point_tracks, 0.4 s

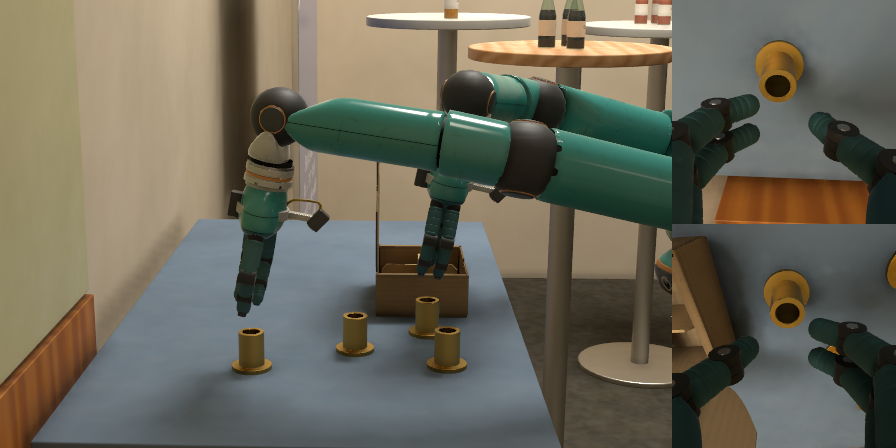R 132 52 1561, -19 95 24, -6 23 -97, 34, tips 0 -26 146, 12 25 147, -12 25 147. L -113 93 1420, -19 95 24, -5 23 -97, 34, tips 0 26 146, 12 -25 146, -12 -25 146. Base. Camera 510, 0 -97 -23
0: (448.7, 177.3, 1.533)
1: (429.4, 255.1, 1.587)
2: (430.5, 265.3, 1.535)
3: (0.000, -0.026, 0.146)
4: (0.012, 0.025, 0.147)
5: (-0.012, 0.025, 0.147)
10: (262.3, 205.4, 1.391)
11: (243.2, 302.4, 1.393)
12: (248.7, 289.9, 1.446)
13: (0.000, 0.026, 0.146)
14: (0.012, -0.025, 0.146)
15: (-0.012, -0.025, 0.146)
base: (0.000, 0.000, 0.000)

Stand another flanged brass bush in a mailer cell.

0: (447.8, 185.9, 1.534)
1: (428.5, 263.3, 1.590)
2: (429.5, 274.0, 1.535)
3: (0.000, -0.027, 0.146)
4: (0.012, 0.027, 0.147)
5: (-0.012, 0.027, 0.147)
10: (262.4, 205.3, 1.391)
11: (243.2, 302.3, 1.393)
12: (248.7, 289.7, 1.446)
